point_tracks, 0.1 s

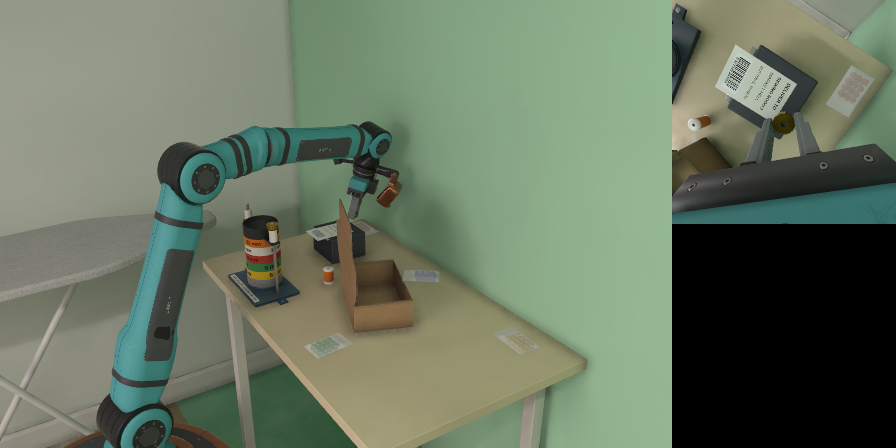R 51 -34 1910, -21 86 47, 29 -40 87, 28. Camera 870, -3 -91 -41
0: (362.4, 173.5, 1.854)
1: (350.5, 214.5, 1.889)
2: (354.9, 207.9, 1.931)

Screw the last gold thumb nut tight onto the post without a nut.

0: (338.6, 163.5, 1.828)
1: (330.3, 206.6, 1.852)
2: (327.9, 201.4, 1.888)
